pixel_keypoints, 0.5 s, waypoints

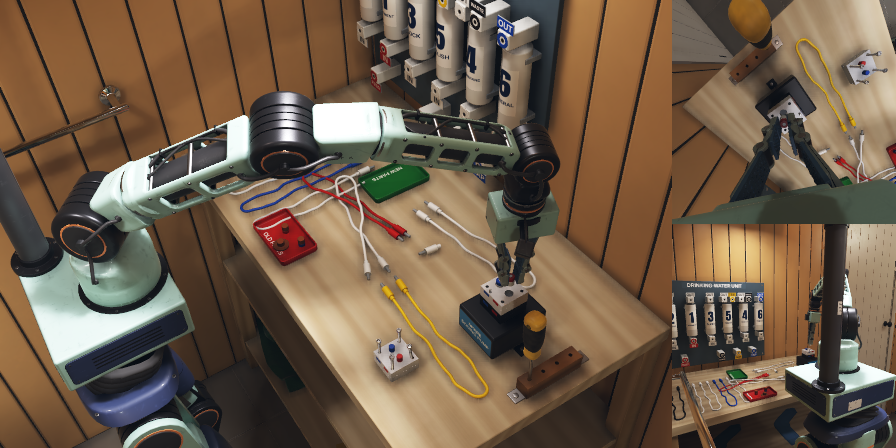R 295 81 1333, 7 64 76, -99 16 -5, 13. Base. Camera 2037, -9 -71 -70

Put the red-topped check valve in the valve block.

R680522517678586515667589516 B500500500
